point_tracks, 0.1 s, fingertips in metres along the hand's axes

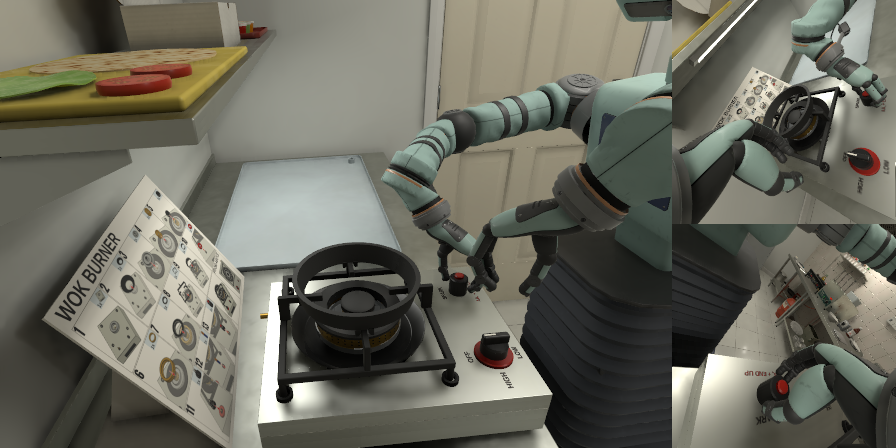R 214 96 720, 5 89 46, 79 24 -56, 35, tips 13 16 104, 20 63 105, 5 64 105. L 193 65 464, 4 88 46, 88 19 -44, 22, tips 13 -22 104, 20 -56 105, 5 -56 105. Base. Camera 537, -4 -88 -47
0: (464.9, 216.7, 0.665)
1: (443.3, 273.7, 0.735)
2: (473.9, 283.9, 0.705)
3 thumb: (0.013, 0.016, 0.104)
4 index: (0.020, 0.063, 0.105)
5 middle: (0.005, 0.064, 0.105)
10: (526.6, 180.9, 0.408)
11: (528.0, 285.8, 0.455)
12: (488.4, 276.5, 0.473)
13 thumb: (0.013, -0.022, 0.104)
14 index: (0.020, -0.056, 0.105)
15 middle: (0.005, -0.056, 0.105)
base: (0.000, 0.000, 0.000)

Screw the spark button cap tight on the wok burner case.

0: (465.3, 216.5, 0.666)
1: (443.0, 273.5, 0.736)
2: (474.0, 283.3, 0.706)
3 thumb: (0.013, 0.015, 0.104)
10: (526.6, 180.5, 0.408)
11: (527.7, 285.3, 0.455)
12: (488.6, 276.1, 0.473)
13 thumb: (0.013, -0.023, 0.104)
15 middle: (0.005, -0.057, 0.105)
